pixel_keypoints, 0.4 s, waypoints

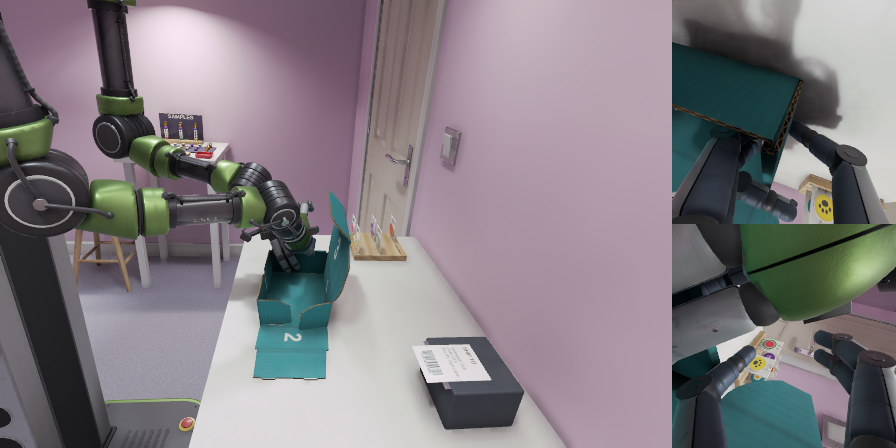R -68 5 917, 14 -13 98, -18 -98 -10, 64, tips 0 -40 146, 12 41 147, -12 41 147. L -112 105 919, 38 91 17, -11 -14 98, 5, tips 0 13 143, 12 -8 145, -12 -11 145. Base. Camera 1304, 7 -92 -39

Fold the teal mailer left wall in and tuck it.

R461521505475537507468476501t500478497i500500500m500500500 L436497501455560496455562504t500499501i500499500m500501499 B500500500
